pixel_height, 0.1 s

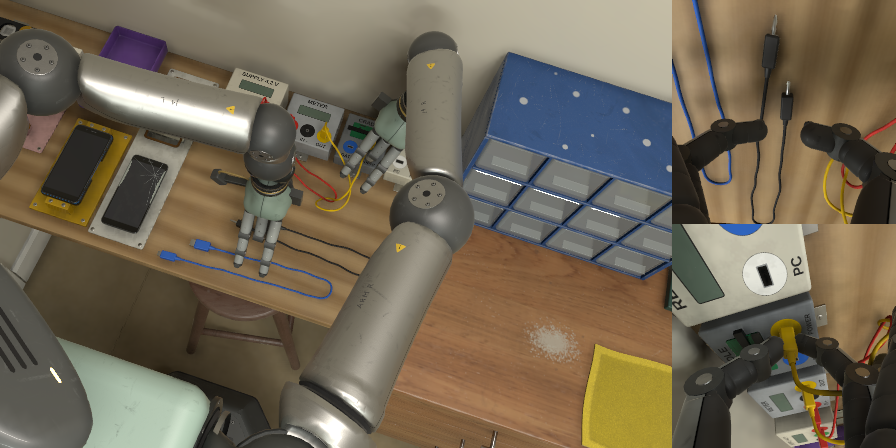R 166 1070 589, -27 96 4, -47 -10 -87, 4, tips 0 -8 141, 23 87 141, 0 14 146, -23 84 143. L -24 1078 444, 0 100 -1, 29 1 96, 24, tips 0 22 129, 23 -100 132, 0 -20 130, -23 -103 129. Base. Camera 1126, 8 92 37, 100 -9 0

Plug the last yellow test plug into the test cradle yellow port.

R375150043500500499496t500524486i500500500m500456470r500505497 L270216048500500500501t500500501i500496496m500500500r500500500 B500500500
